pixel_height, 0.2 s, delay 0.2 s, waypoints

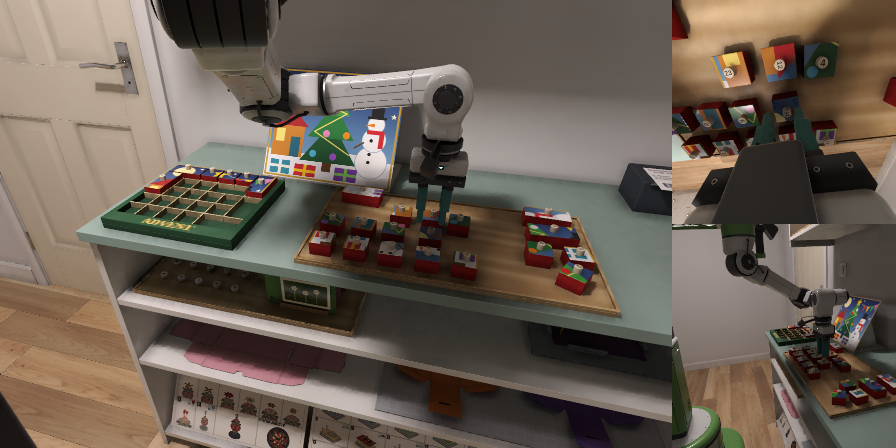R 179 394 671, 0 100 0, 98 0 -22, 30. Base. Camera 467, 0 52 85, 100 0 0

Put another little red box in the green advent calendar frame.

R432215071500500500500 B500500500
